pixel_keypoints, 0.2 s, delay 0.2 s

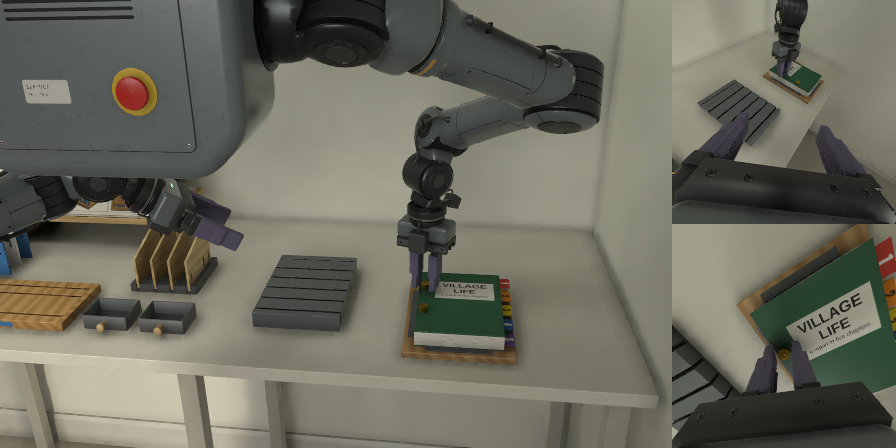R 166 105 1260, 4 91 40, 87 17 -46, 23. L -173 5 1075, 80 38 46, 32 38 -87, 94. Base. Camera 673, -4 -91 -41

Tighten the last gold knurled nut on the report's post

R589495500578587486598580513 L321458500 B500500500
